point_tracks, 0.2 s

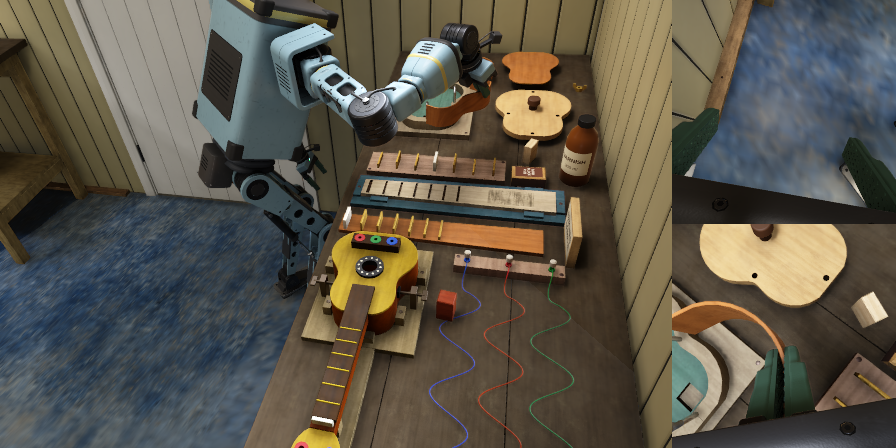R 398 -356 1490, 49 43 76, 57 49 -65, 4. L -69 -198 2436, 60 67 44, -23 67 -70, 110. Base. Camera 1825, -10 -74 -66
0: (469.2, 61.7, 1.399)
1: (479.6, 89.4, 1.498)
2: (486.2, 92.3, 1.482)
10: (302.3, 158.4, 2.383)
11: (315.5, 187.4, 2.391)
12: (323.0, 169.1, 2.482)
base: (0.000, 0.000, 0.000)

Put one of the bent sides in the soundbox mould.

0: (469.1, 61.7, 1.399)
1: (479.9, 89.5, 1.496)
2: (485.6, 92.1, 1.483)
10: (302.3, 158.4, 2.382)
11: (315.5, 187.3, 2.390)
12: (323.0, 169.1, 2.481)
